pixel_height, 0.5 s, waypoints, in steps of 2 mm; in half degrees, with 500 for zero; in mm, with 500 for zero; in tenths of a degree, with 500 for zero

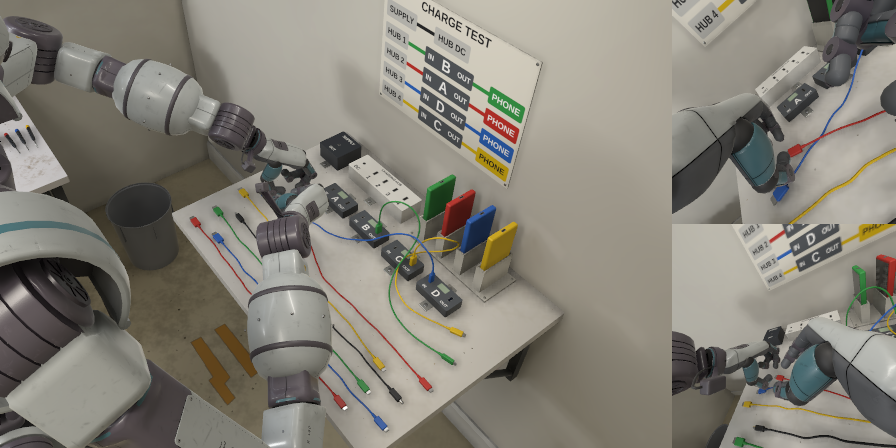R -110 946 973, -48 54 69, 84 6 53, 14, tips 22 34 153, 23 82 154, 9 55 93. L -117 1053 1105, 0 100 0, -91 0 -41, 11, tips 24 -36 133, 26 -80 135, 9 -54 92. Base. Camera 1882, 0 73 69, 100 0 0

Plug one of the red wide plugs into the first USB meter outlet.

R289199463500521499499t500500500m500500499 L289198401500505500501t500501500m500500500 B500500500
